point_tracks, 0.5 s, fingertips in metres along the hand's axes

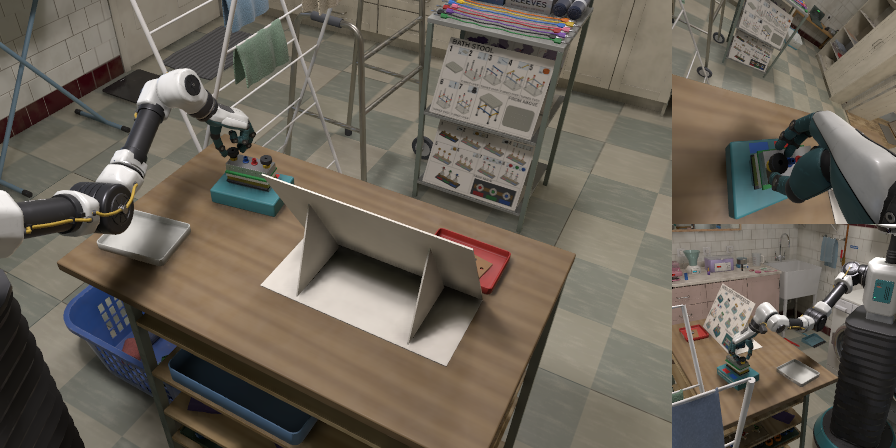R -242 -177 1533, 0 76 65, 85 -34 41, 28, tips 14 25 124, 24 69 125, 6 67 124, -10 40 60, -22 40 55. Base. Camera 993, -1 -76 -65
0: (226.4, 102.5, 1.455)
1: (222.4, 150.6, 1.523)
2: (241.0, 144.5, 1.543)
3 thumb: (0.014, 0.025, 0.124)
4 index: (0.024, 0.069, 0.125)
5 middle: (0.006, 0.067, 0.124)
6 ring: (-0.010, 0.040, 0.060)
7 little: (-0.022, 0.040, 0.055)
base: (0.000, 0.000, 0.000)

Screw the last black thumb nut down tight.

0: (226.5, 102.4, 1.456)
1: (231.4, 153.8, 1.513)
2: (232.6, 141.6, 1.553)
3 thumb: (0.015, 0.023, 0.124)
4 index: (0.023, 0.070, 0.126)
5 middle: (0.006, 0.069, 0.125)
6 ring: (-0.010, 0.040, 0.064)
7 little: (-0.021, 0.039, 0.058)
